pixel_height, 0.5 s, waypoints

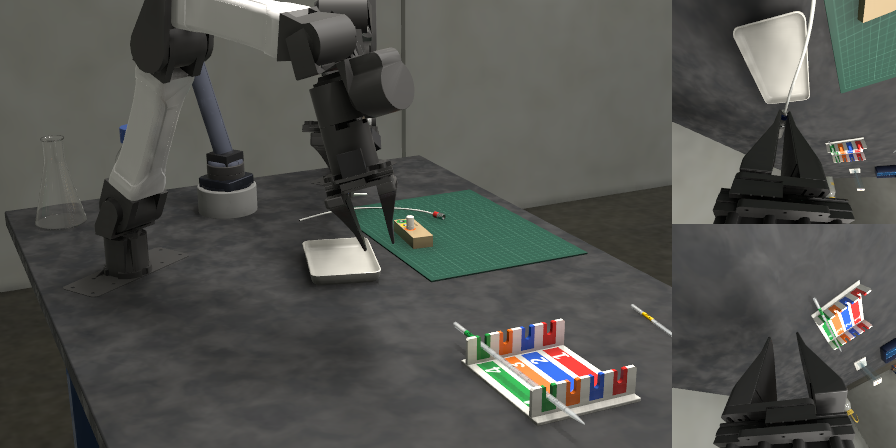R 39 453 1284, 24 94 -23, 97 -25 -1, 32. L 5 465 1532, -7 95 -30, 96 -2 -28, 8. Camera 581, -1 32 95, 100 2 0

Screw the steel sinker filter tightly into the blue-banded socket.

R375237129 L333218074506494498492
